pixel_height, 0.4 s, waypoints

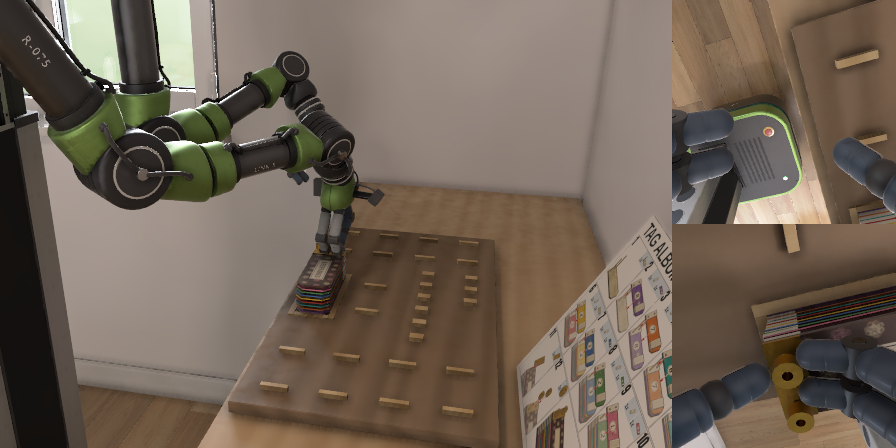R 9 502 1130, 0 100 -1, -34 -1 -94, 13, tips 0 -16 129, 12 15 130, -12 15 131. L -38 451 1356, 0 100 0, 84 0 -55, 53, tips 0 36 133, 12 -35 134, -12 -35 134. Base. Camera 583, 0 37 93, 100 -1 0

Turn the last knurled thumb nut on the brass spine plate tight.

R336249081501378501496t500504500i500496500m500496500 L315183131t500500500i500500500m500500500 B500500500
